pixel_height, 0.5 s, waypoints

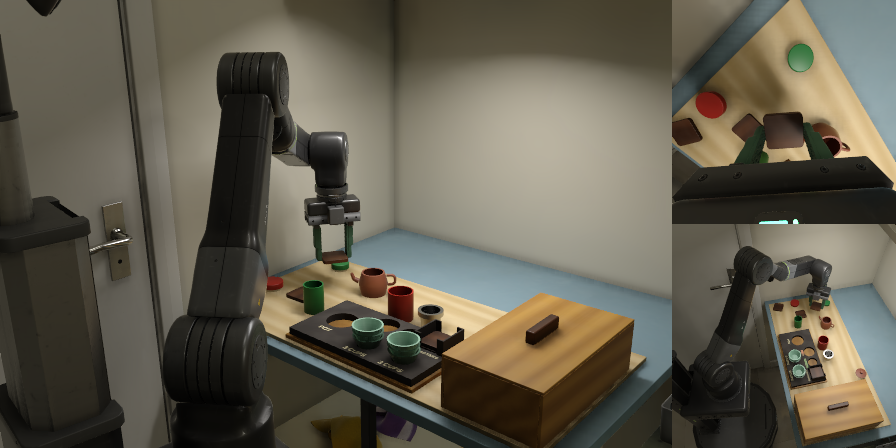R -20 552 1461, 0 100 0, 98 0 22, 53. Base. Camera 641, -1 32 95, 100 3 0

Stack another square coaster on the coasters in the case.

R373257129498471495494 B500500500
